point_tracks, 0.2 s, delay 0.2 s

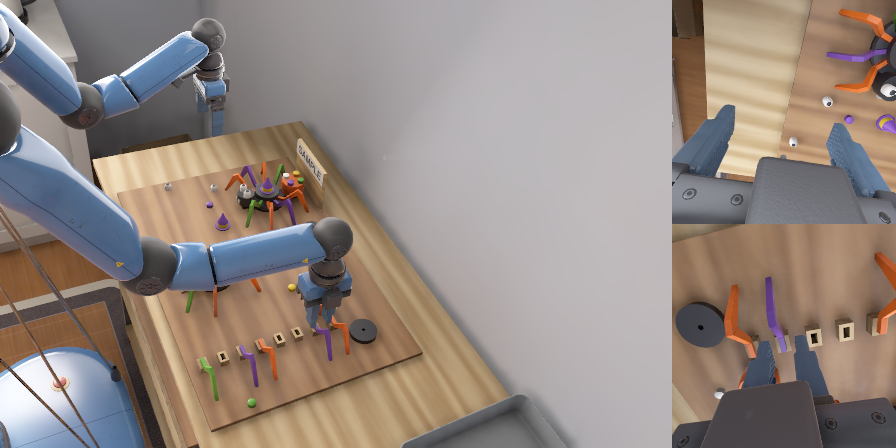R -34 187 1334, -12 72 68, -90 21 -39, 23. L -311 -259 1640, -12 73 67, 45 64 -62, 94. Camera 1119, 12 -73 -67
0: (324.7, 276.1, 1.253)
1: (327.7, 313.4, 1.343)
2: (308.3, 319.1, 1.326)
10: (208.1, 75.1, 1.559)
11: (216.7, 130.8, 1.605)
12: (201.1, 105.5, 1.675)

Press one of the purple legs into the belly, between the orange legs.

0: (327.3, 278.7, 1.256)
1: (330.4, 315.9, 1.346)
2: (311.2, 322.0, 1.329)
10: (207.8, 74.9, 1.559)
11: (216.4, 130.6, 1.604)
12: (200.8, 105.4, 1.675)
